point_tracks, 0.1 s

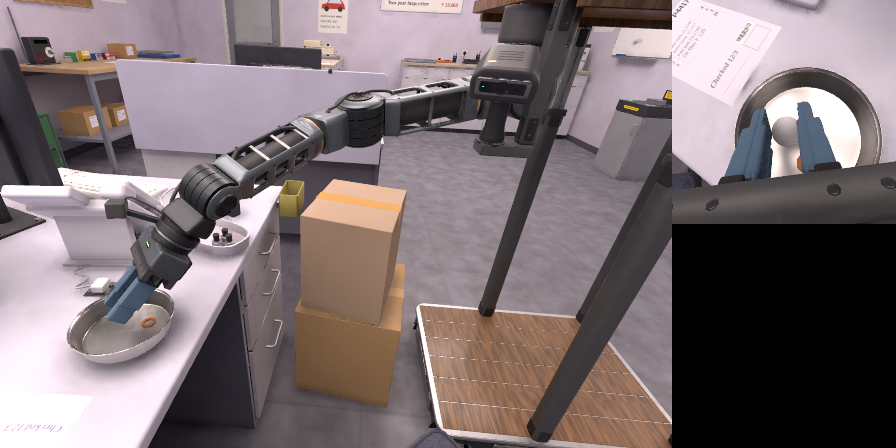R -332 127 519, -61 79 -4, -58 -41 71, 27. Camera 452, 4 -88 -48
0: (167.5, 243.9, 0.525)
1: (120.0, 315.2, 0.503)
2: (116.1, 297.6, 0.536)

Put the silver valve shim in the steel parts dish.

0: (168.1, 247.8, 0.528)
1: (120.7, 317.2, 0.509)
2: (117.4, 302.4, 0.537)
